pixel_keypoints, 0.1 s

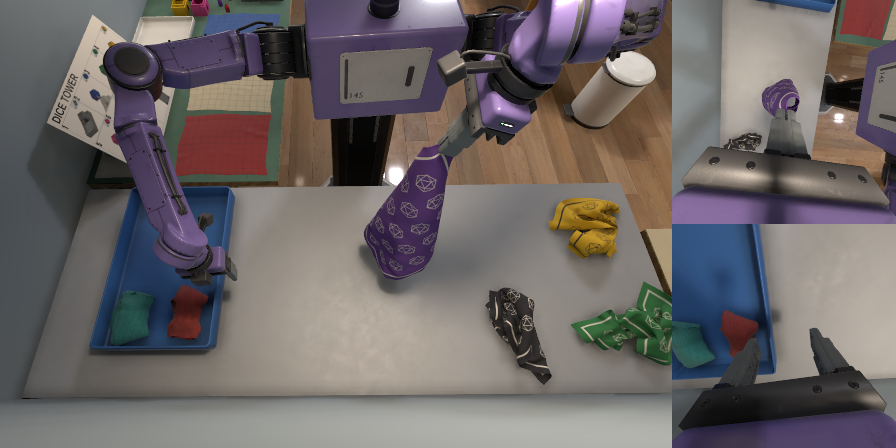R -283 123 846, 2 42 91, 99 -12 4, 70. L 170 -117 525, -29 39 88, 6 -91 42, 2. Base. Camera 1757, -1 -42 -91

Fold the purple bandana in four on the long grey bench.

R363551500 L640291490585372488586386492
